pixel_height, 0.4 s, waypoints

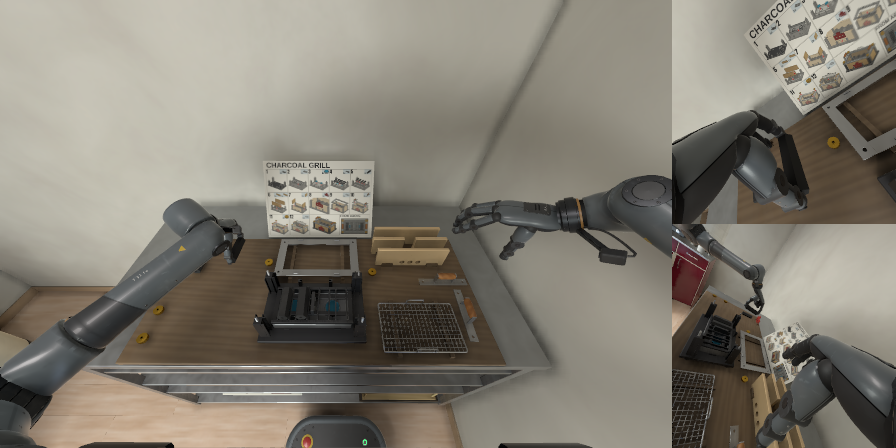R 334 391 336, -26 95 15, -82 -30 48, 96, tips 17 -13 122, 29 106 123, 6 107 125, -18 107 121. L -312 534 431, -2 99 -10, 11 -10 -99, 54, tips 16 1 124, 28 -95 126, 6 -44 64, -13 -42 57. Base. Head 0 45. Camera 694, 0 71 71, 100 0 0

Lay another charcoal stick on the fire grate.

R481239303t500500500 L271251204488500500485t500489501i499510501m500500500r500500500 B500500500 E500501
